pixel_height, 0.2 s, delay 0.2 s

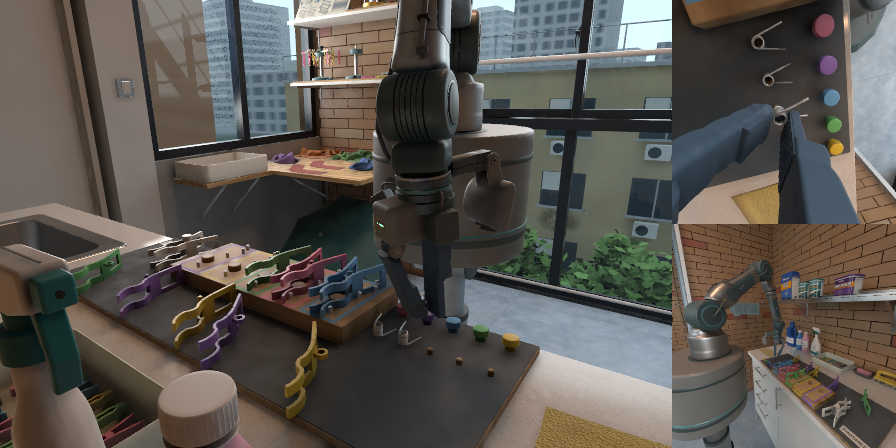R 113 269 525, 9 100 4, 92 -10 37, 13. Base. Camera 347, -1 28 96, 100 3 0

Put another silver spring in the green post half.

R376264112501502499496 B500500500
